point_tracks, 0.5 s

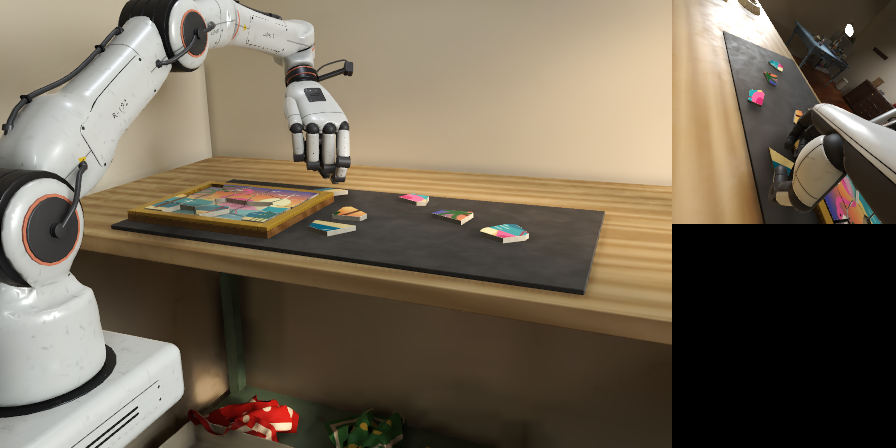R -13 -81 1209, 3 96 29, 35 27 -90, 19, tips 24 38 155, 24 95 156, 9 62 106, -14 57 94, -30 55 85. Camera 309, -3 -96 -29
0: (326.4, 118.4, 1.174)
1: (325.1, 179.0, 1.227)
2: (331.9, 183.2, 1.192)
3: (0.024, 0.038, 0.155)
4: (0.024, 0.095, 0.156)
5: (0.009, 0.062, 0.106)
6: (-0.014, 0.057, 0.094)
7: (-0.030, 0.055, 0.085)

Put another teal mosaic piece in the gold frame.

0: (326.7, 128.2, 1.180)
1: (325.4, 188.1, 1.233)
2: (332.2, 192.6, 1.198)
3: (0.024, 0.039, 0.155)
7: (-0.030, 0.055, 0.084)
